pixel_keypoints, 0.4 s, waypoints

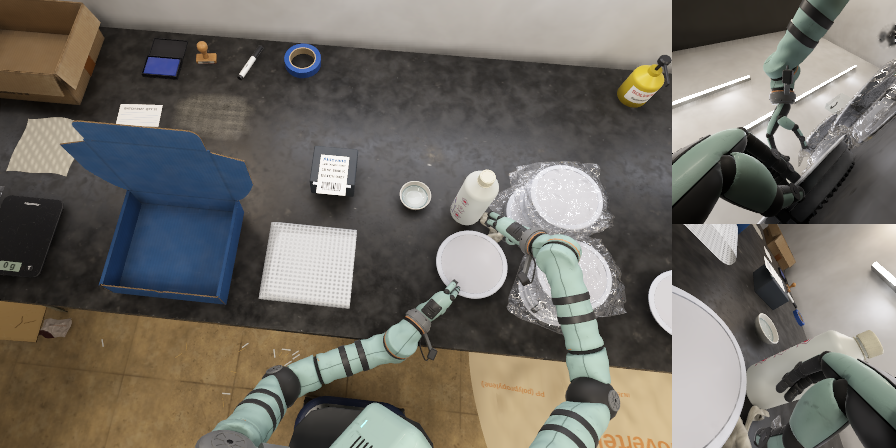R 403 17 1172, 6 7 100, -67 -74 9, 40, tips 12 13 104, 18 65 105, 3 66 105. L 293 162 1169, 58 -35 74, -39 68 62, 2, tips 14 -30 104, 18 -44 106, 4 -46 104. Base. Camera 1185, 0 -37 -93

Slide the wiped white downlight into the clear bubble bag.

R678515477664526482652499477t500500500i500500499m500500500 L596629501615598499617592503t504467482i497524487m500510495 B500500500
